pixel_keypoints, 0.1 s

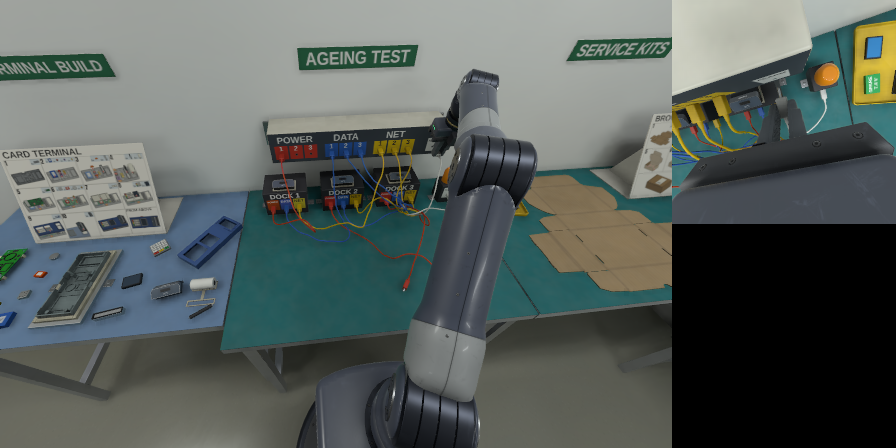R 319 -226 794, -3 39 92, 99 -8 7, 13. Base. Head -6 47. Camera 654, 0 -68 -73

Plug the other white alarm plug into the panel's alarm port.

R616346512596388511603388510 B500500500
